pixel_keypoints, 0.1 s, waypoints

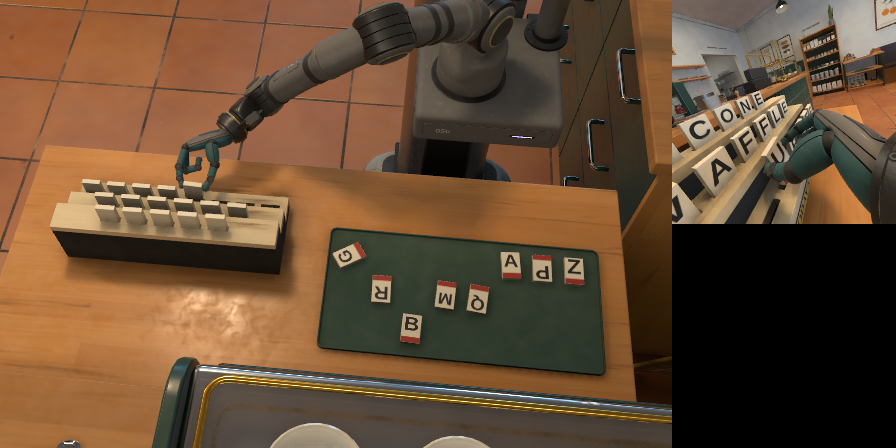R -264 -74 1502, -13 98 -11, -99 -14 -5, 18, tips 13 18 104, 12 60 105, 6 38 52. Base. Camera 1334, -1 -51 -86

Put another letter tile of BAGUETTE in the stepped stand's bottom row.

R370349510364441501352439502t501511498i501491498m500499501 B500500500
